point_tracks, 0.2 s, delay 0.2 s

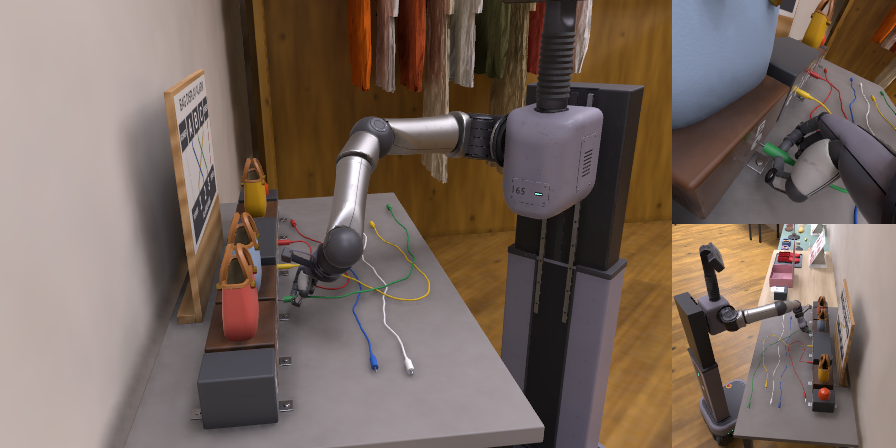R -85 154 1115, -44 86 27, -10 -34 93, 2, tips 15 28 90, 16 47 92, 5 38 53, -8 36 47. Base. Camera 562, -4 -94 -35
0: (317.9, 249.3, 1.082)
1: (292.1, 303.4, 1.104)
2: (291.8, 298.1, 1.125)
3: (0.015, 0.028, 0.090)
4: (0.016, 0.047, 0.092)
5: (0.005, 0.038, 0.053)
6: (-0.008, 0.036, 0.047)
base: (0.000, 0.000, 0.000)

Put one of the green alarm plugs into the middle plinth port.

0: (312.4, 250.0, 1.081)
1: (286.4, 303.8, 1.104)
2: (286.1, 299.0, 1.122)
3: (0.016, 0.035, 0.087)
4: (0.017, 0.039, 0.087)
